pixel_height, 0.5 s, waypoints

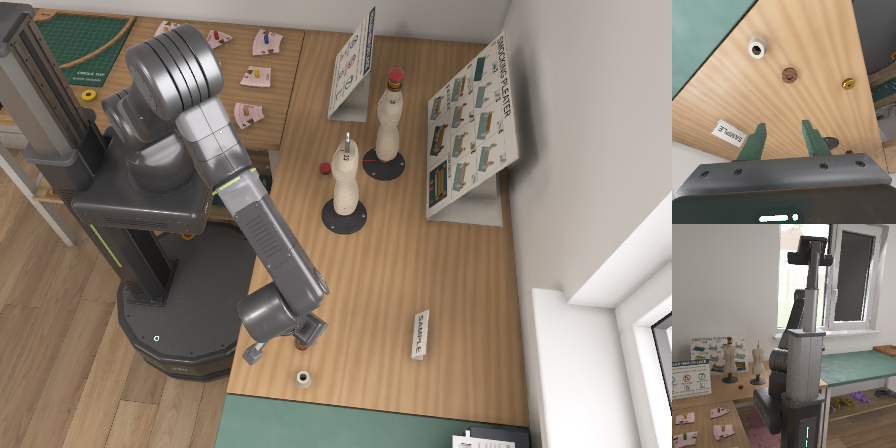R -41 952 391, 25 91 32, -79 0 61, 51. Base. Camera 1096, 1 84 54, 100 -1 0

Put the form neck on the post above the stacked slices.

R299375055524504480500 B500500500
